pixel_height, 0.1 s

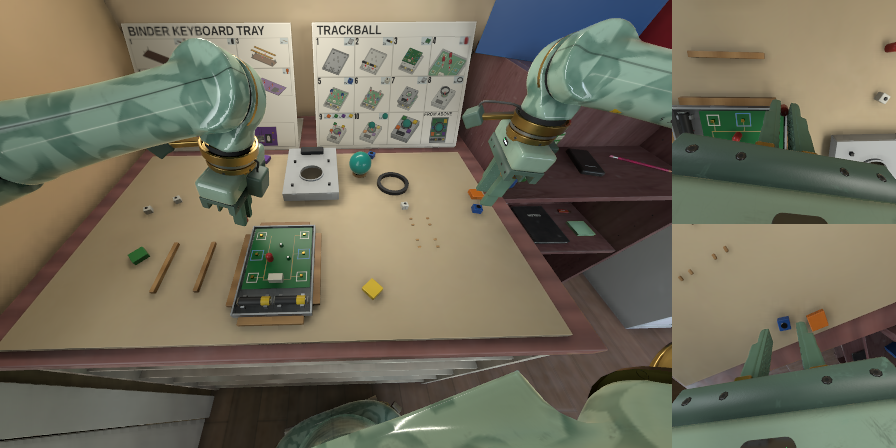R 293 302 322, 0 100 1, 19 -1 98, 31. L -166 301 263, -21 98 4, 18 0 98, 10. Base. Head -16 51. Camera 364, 0 78 63, 100 0 0

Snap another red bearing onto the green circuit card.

R485192061 L264225059500485499490 B500500500
